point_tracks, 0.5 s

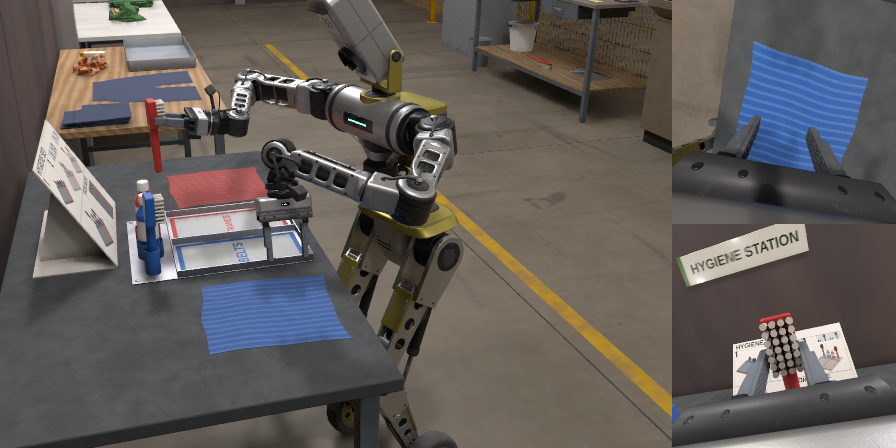R -460 -271 1955, -93 -1 -36, -33 -38 87, 40. L -101 61 1590, 8 99 15, -97 11 -24, 64. Base. Camera 1680, 0 -91 -40
0: (203.2, 120.8, 1.998)
1: (158.4, 120.9, 1.929)
2: (155.5, 114.9, 1.981)
10: (281.8, 195.5, 1.572)
11: (267.0, 254.6, 1.580)
12: (306.1, 249.8, 1.600)
base: (0.000, 0.000, 0.000)

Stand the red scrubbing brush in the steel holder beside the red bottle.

0: (203.5, 120.9, 1.997)
1: (158.4, 120.4, 1.932)
2: (156.0, 115.4, 1.976)
10: (283.3, 195.0, 1.572)
11: (268.4, 254.0, 1.580)
12: (307.5, 249.4, 1.599)
base: (0.031, -0.002, -0.067)
